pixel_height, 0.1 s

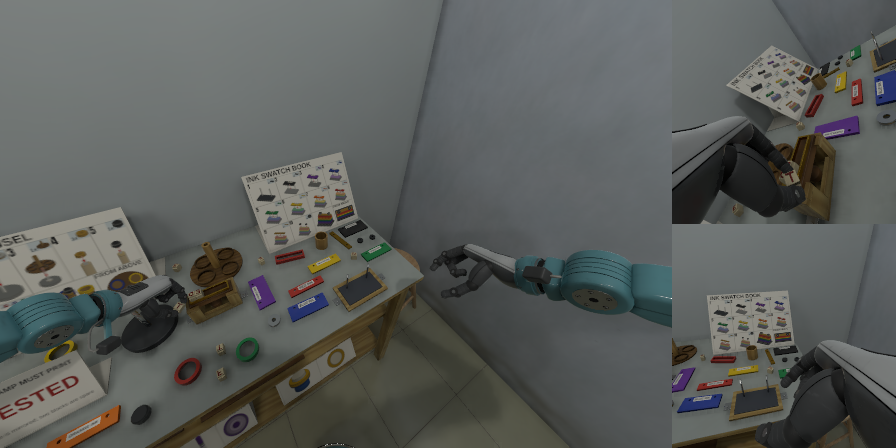R 227 404 291, -67 74 -2, -2 1 100, 34, tips 15 13 125, 15 80 125, 6 44 74. L -393 517 294, 11 98 17, -29 19 -94, 9, tips 16 -28 124, 16 -59 126, 7 -45 62. Base. Camera 653, 0 65 76, 100 0 0

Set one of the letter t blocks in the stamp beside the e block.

R440278249500500500501t500500500i500500500m500500500 L181298139500482491491t502486496i502514496m500500500 B500500500
